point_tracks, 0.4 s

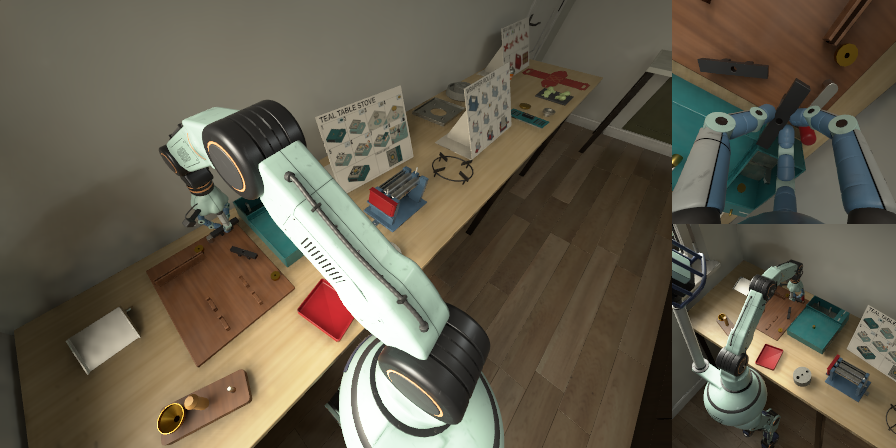R -345 4 769, 1 64 77, -73 -52 44, 15, tips 0 -19 147, 11 9 144, -10 9 144. Base. Camera 700, 0 -63 -78
0: (206.5, 195.9, 0.676)
1: (225.3, 227.1, 0.761)
2: (219.2, 221.2, 0.776)
3: (0.000, -0.019, 0.147)
4: (0.011, 0.009, 0.144)
5: (-0.010, 0.009, 0.144)
base: (0.000, 0.000, 0.000)

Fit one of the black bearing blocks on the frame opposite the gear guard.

0: (221.9, 170.2, 0.637)
1: (239.7, 204.6, 0.726)
2: (234.7, 201.9, 0.733)
3: (0.000, -0.010, 0.143)
4: (0.006, 0.004, 0.141)
5: (-0.006, 0.004, 0.141)
